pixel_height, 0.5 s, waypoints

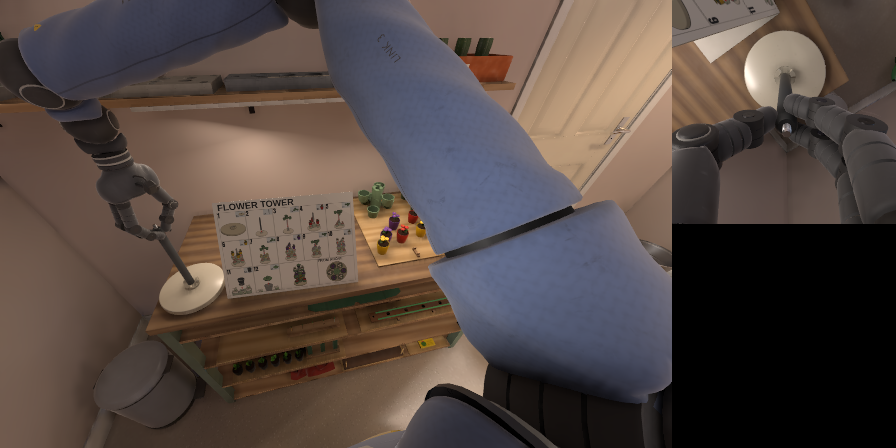R -460 391 455, 0 100 0, -45 0 -90, 6, tips 0 -17 176, 15 9 177, -15 15 178. Base. Head -25 39. Camera 647, 0 63 77, 100 0 0

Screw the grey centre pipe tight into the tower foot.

R157229255501613500494t500516493i500488495m500484494 B500500500 E501500
